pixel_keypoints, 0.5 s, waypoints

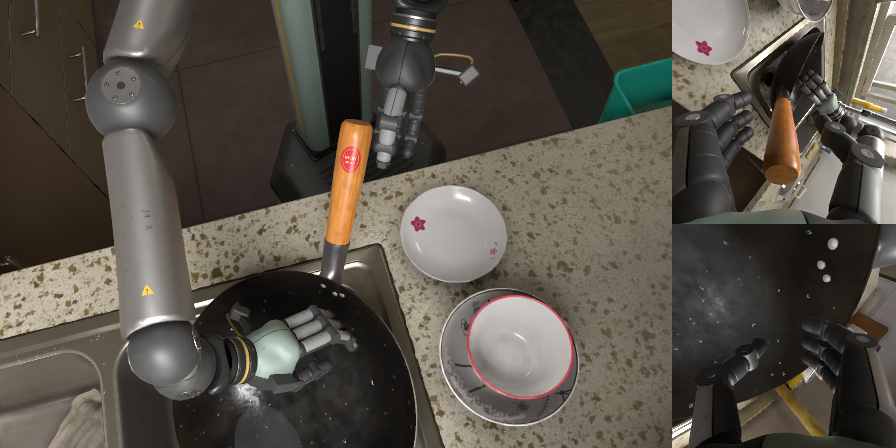R -7 183 848, 75 7 66, 40 -84 -36, 39, tips 0 -29 145, 23 28 146, 0 28 146, -23 28 146. L 73 -104 811, -16 93 34, -22 30 -93, 70, tips 0 45 145, 23 -43 147, 0 -43 147, -23 -43 147. Camera 978, -6 -40 -91

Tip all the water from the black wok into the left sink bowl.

R446670540502689534517635538t500500500i500500500m500500500r500500500 L532271521511409524523392516t500498500i500503500m500503500r500503500
